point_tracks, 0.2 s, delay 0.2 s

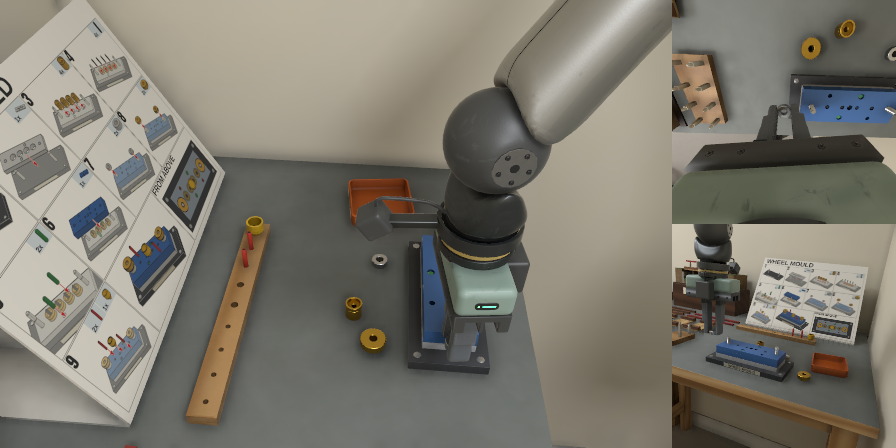R 116 110 590, 0 77 64, -3 -64 76, 18. Base. Camera 532, 0 -77 -64
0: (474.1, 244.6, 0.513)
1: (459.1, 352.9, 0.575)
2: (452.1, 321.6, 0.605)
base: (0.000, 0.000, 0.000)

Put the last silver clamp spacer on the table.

0: (466.1, 308.3, 0.527)
1: (445.2, 397.4, 0.598)
2: (453.6, 382.9, 0.611)
